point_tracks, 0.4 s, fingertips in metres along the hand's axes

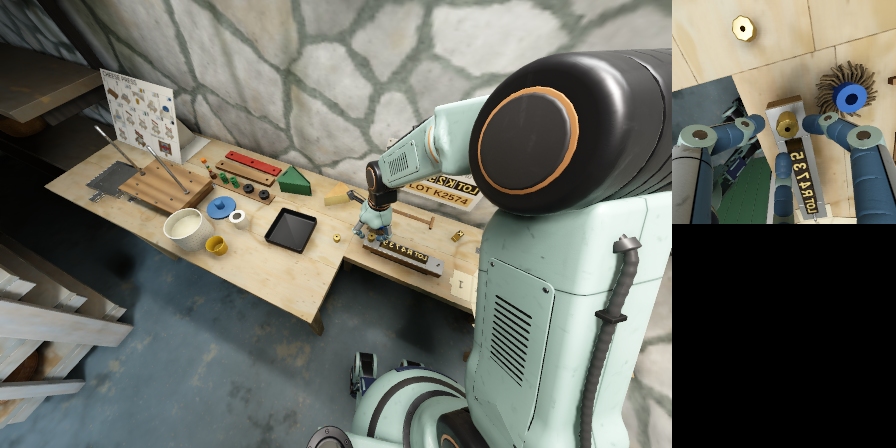R 112 26 712, 0 54 84, 94 -29 19, 42, tips 0 -29 146, 25 14 146, -26 14 146. Base. Camera 718, 0 -54 -84
0: (376.0, 208.9, 0.611)
1: (361.2, 234.1, 0.706)
2: (379.0, 228.2, 0.718)
3 thumb: (0.000, -0.029, 0.146)
4 index: (0.025, 0.014, 0.146)
5 middle: (-0.026, 0.014, 0.146)
base: (0.000, 0.000, 0.000)

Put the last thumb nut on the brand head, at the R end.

0: (357.4, 203.8, 0.614)
1: (348.1, 234.0, 0.701)
2: (360.2, 220.2, 0.729)
3 thumb: (0.000, -0.031, 0.146)
4 index: (0.027, 0.016, 0.146)
5 middle: (-0.027, 0.015, 0.146)
